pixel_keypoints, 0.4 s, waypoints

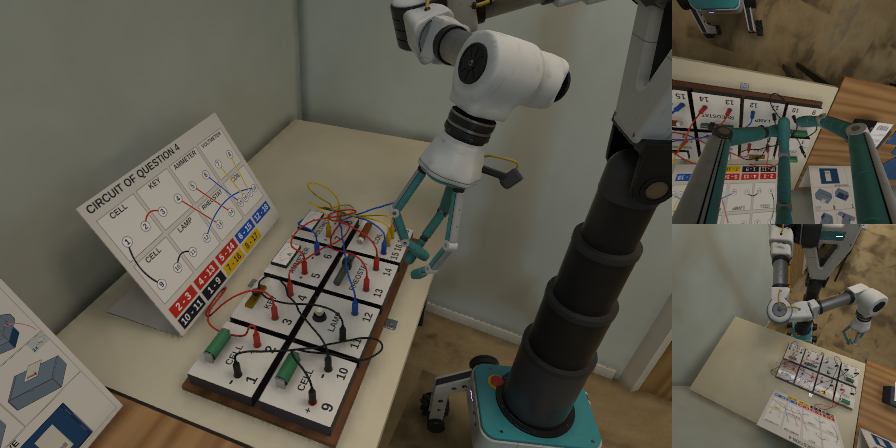R 108 54 698, -28 82 50, -61 25 -75, 22, tips 0 -4 197, 23 14 200, 18 -10 179. Base. Camera 711, 0 -80 -60

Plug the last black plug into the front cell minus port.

R603445495579541494566553499t500500500i500500499m500500500 B500500500
